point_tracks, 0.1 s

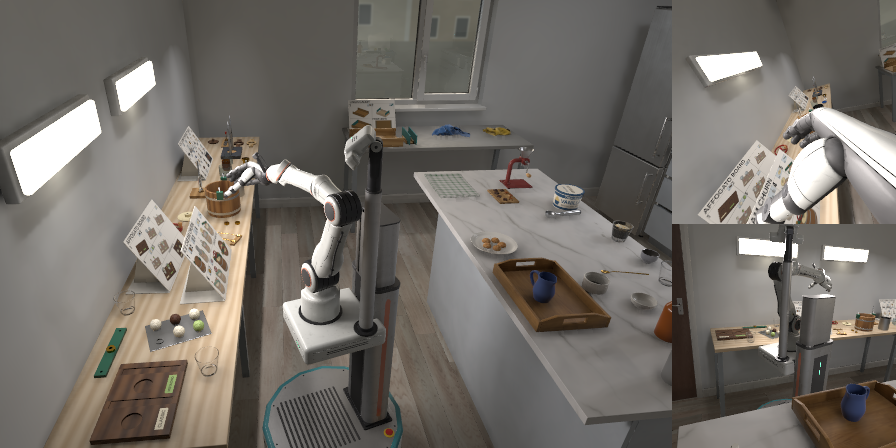R -442 -164 1916, -86 47 20, -11 -55 83, 131, tips 21 -10 176, 30 142 178, 6 143 178, -18 144 173, -40 143 148. Base. Camera 1242, 1 -88 -47
0: (252.6, 169.3, 1.892)
1: (227.2, 192.6, 1.854)
2: (230.3, 175.2, 1.979)
3: (0.021, -0.010, 0.176)
4: (0.030, 0.142, 0.178)
5: (0.006, 0.143, 0.178)
6: (-0.018, 0.144, 0.173)
7: (-0.040, 0.143, 0.148)
base: (0.000, 0.000, 0.000)

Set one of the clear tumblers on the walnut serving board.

0: (247.2, 174.2, 1.911)
1: (222.7, 196.1, 1.866)
2: (225.6, 184.8, 1.987)
3: (0.021, -0.002, 0.177)
4: (0.030, 0.132, 0.178)
5: (0.006, 0.132, 0.178)
6: (-0.018, 0.133, 0.173)
7: (-0.039, 0.137, 0.151)
